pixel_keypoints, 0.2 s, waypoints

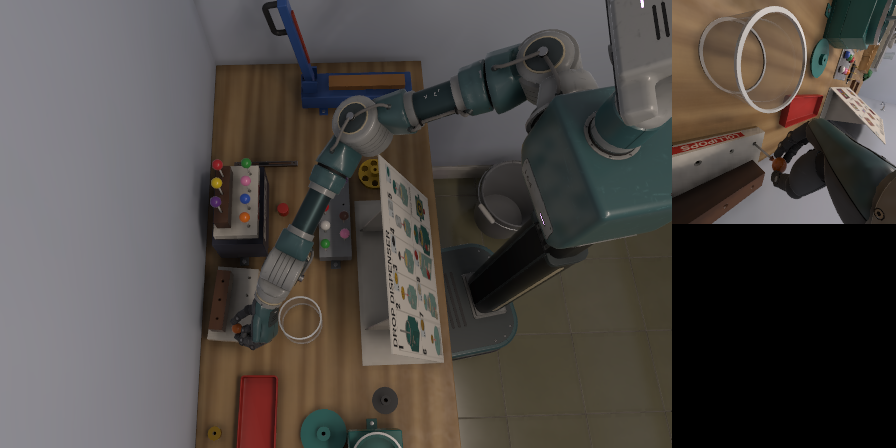R -215 235 1157, -80 28 53, 39 91 11, 17, tips 15 27 124, 24 58 126, 6 59 125, -10 42 58, -21 41 52. Camera 1268, 1 -34 -94

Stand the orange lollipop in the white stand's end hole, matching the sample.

R443640505402649506406662504t501507498i499494498m500498500r500501499l500499501
